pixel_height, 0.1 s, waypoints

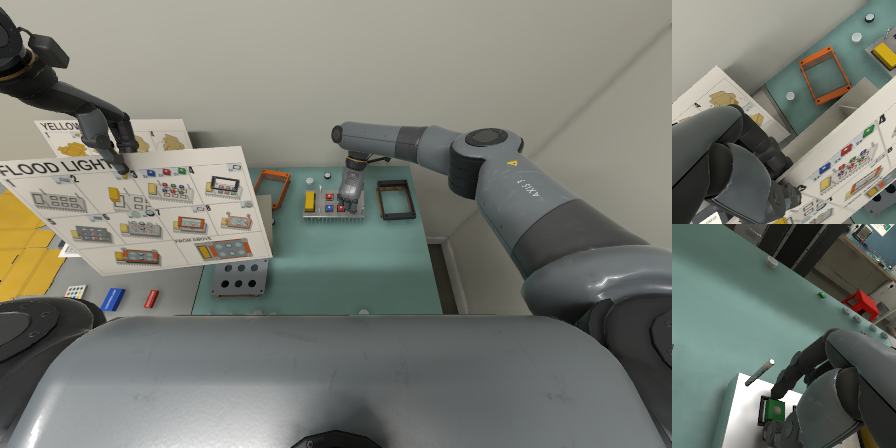R 56 638 411, 0 100 1, -32 1 -95, 11, tips 17 27 124, 25 65 125, 6 44 70, -13 41 62. L -384 310 288, 2 86 -50, 4 -50 -86, 0, tips 17 -37 123, 24 -52 125, 6 -50 125, -14 -42 56. Base. Head 0 62. Camera 687, 0 88 47, 100 0 0

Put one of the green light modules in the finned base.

R351205049499500500501t500500500i500500500m500500504r500499504 L124163379500500501501t502475489i499514494m500510495r500500500 B500500500 E500500
